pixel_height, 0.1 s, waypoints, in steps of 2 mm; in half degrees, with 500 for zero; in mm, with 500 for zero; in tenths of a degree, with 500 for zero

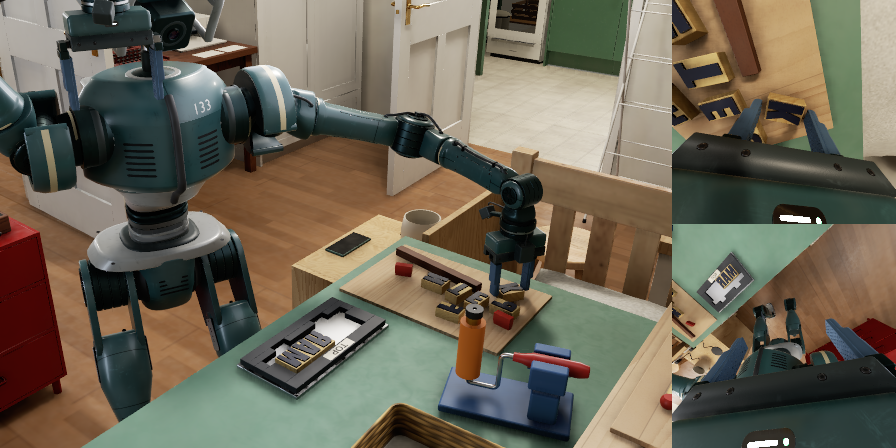R -316 299 1022, 0 100 0, -88 0 -47, 110. L 358 752 1246, 1 100 -1, 95 -1 32, 60. Base. Camera 1627, 0 44 90, 100 -1 0

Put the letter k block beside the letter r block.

R116094664 L509285438500500500479 B500500500
